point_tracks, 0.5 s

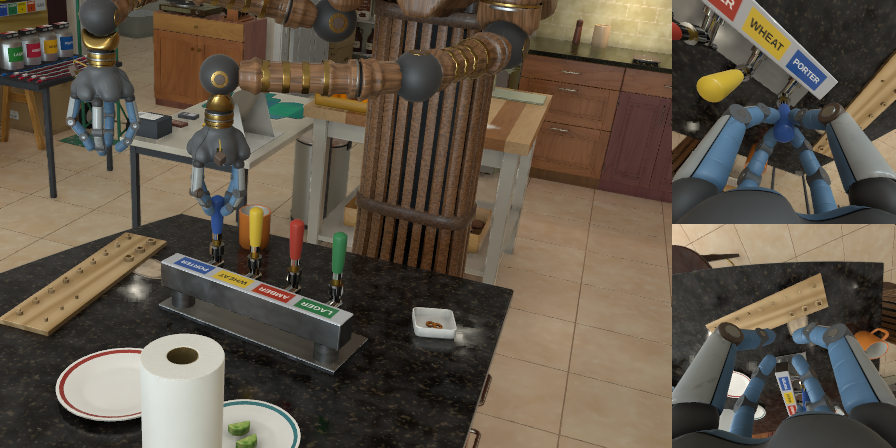R -520 -180 1715, -8 91 40, 99 4 11, 42, tips 0 -31 179, 31 0 179, 1 31 178, -31 0 179. L -254 -40 1637, -8 91 40, -58 29 -76, 22, tips 0 22 178, 22 0 178, 0 -20 178, -20 0 178. Base. Camera 860, 8 -91 -40
0: (101.9, 90.5, 1.668)
1: (90.0, 142.1, 1.712)
2: (118.1, 143.6, 1.719)
3: (0.000, -0.031, 0.179)
4: (0.031, 0.000, 0.179)
5: (0.001, 0.031, 0.178)
6: (-0.031, 0.000, 0.179)
10: (217.5, 151.1, 1.589)
11: (209.6, 206.8, 1.621)
12: (223.4, 201.6, 1.653)
13: (0.000, 0.022, 0.178)
14: (0.022, 0.000, 0.178)
15: (0.000, -0.020, 0.178)
16: (-0.020, 0.000, 0.178)
base: (0.000, 0.000, 0.000)

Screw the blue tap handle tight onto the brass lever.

0: (102.0, 90.6, 1.668)
1: (90.1, 142.3, 1.712)
2: (118.3, 143.7, 1.719)
4: (0.031, -0.001, 0.178)
10: (217.6, 150.9, 1.589)
11: (210.3, 204.5, 1.632)
12: (223.0, 203.6, 1.642)
13: (0.000, 0.010, 0.172)
14: (0.005, 0.003, 0.168)
15: (0.002, -0.005, 0.170)
16: (-0.003, 0.000, 0.169)
